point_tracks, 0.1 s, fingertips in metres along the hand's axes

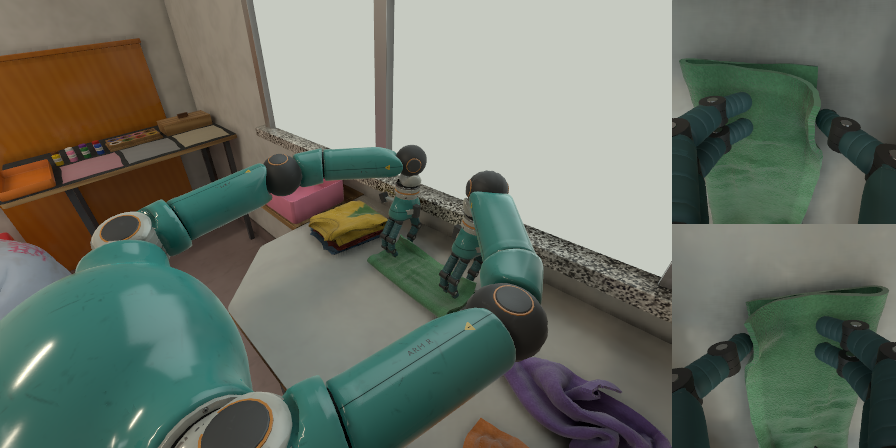R 282 135 761, -2 85 52, -82 29 -50, 49, tips 0 -34 145, 12 33 146, -12 33 147. L 172 56 897, 0 87 50, 79 -31 53, 50, tips 0 34 146, 12 -33 147, -12 -33 147. Base. Camera 598, -8 -83 -56
0: (471.9, 238.5, 0.699)
1: (469.3, 276.9, 0.779)
2: (449.9, 288.5, 0.744)
3 thumb: (0.000, -0.034, 0.145)
4 index: (0.012, 0.033, 0.146)
5 middle: (-0.012, 0.033, 0.147)
10: (404.2, 203.6, 0.837)
11: (408.4, 239.5, 0.915)
12: (390.3, 248.5, 0.878)
13 thumb: (0.000, 0.034, 0.146)
14 index: (0.012, -0.033, 0.147)
15 middle: (-0.012, -0.033, 0.147)
base: (0.000, 0.000, 0.000)

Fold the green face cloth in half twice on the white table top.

0: (474.2, 237.1, 0.701)
1: (471.9, 275.2, 0.781)
2: (451.5, 287.3, 0.745)
3 thumb: (0.000, -0.037, 0.145)
4 index: (0.012, 0.036, 0.146)
5 middle: (-0.012, 0.036, 0.147)
10: (406.1, 202.3, 0.839)
11: (410.6, 238.0, 0.919)
12: (391.6, 247.3, 0.880)
13 thumb: (0.000, 0.037, 0.146)
14 index: (0.012, -0.036, 0.147)
15 middle: (-0.012, -0.036, 0.147)
